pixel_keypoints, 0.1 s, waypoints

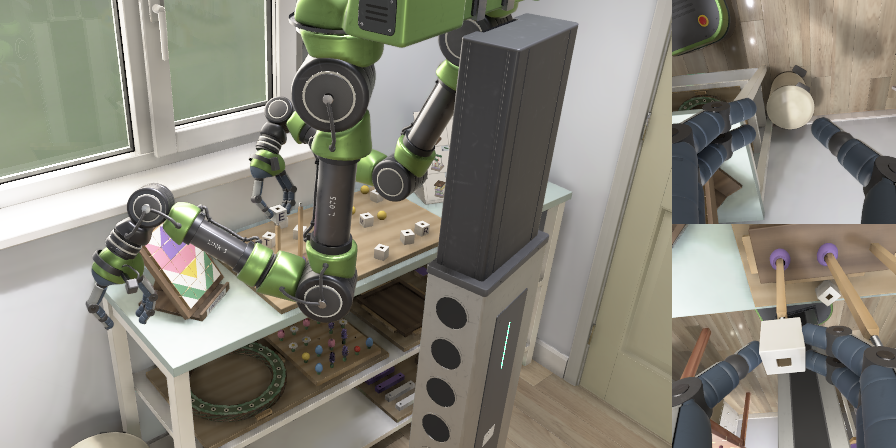R -146 -35 1769, 20 96 20, 79 -28 55, 26, tips 0 -22 145, 12 21 146, -12 21 146. L -396 176 1338, -3 87 49, -88 20 -42, 43, tips 0 31 145, 12 -30 146, -12 -30 146. Base. Camera 1075, 3 -87 -49

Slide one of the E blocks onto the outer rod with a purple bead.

R430415504436487507446483502t500513496i500489496m500491497 L282557500275644501305632499t500500501i500501500m500501500 B500500500
